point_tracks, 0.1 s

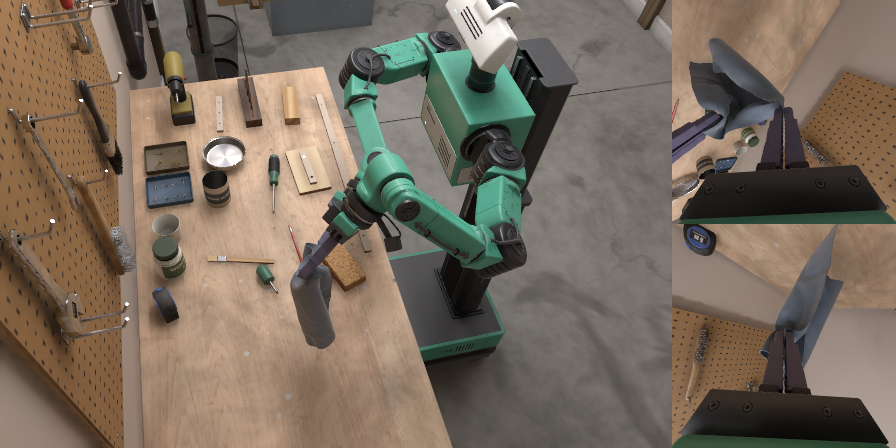R -39 67 1201, -57 81 -13, 82 54 -18, 2. L -51 82 1069, -61 69 38, -33 22 -92, 2. Camera 2134, 3 -60 -80
0: (349.3, 208.0, 1.216)
1: (311.5, 253.2, 1.203)
2: (320.3, 259.2, 1.199)
10: (347.8, 222.4, 1.023)
11: (304.1, 270.4, 1.058)
12: (308.7, 266.9, 1.079)

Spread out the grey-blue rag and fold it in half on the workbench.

0: (340.8, 207.0, 1.214)
1: (302.1, 251.5, 1.199)
2: (310.1, 257.2, 1.195)
10: (338.6, 235.0, 1.021)
11: (296.1, 283.4, 1.057)
12: (298.9, 278.0, 1.077)
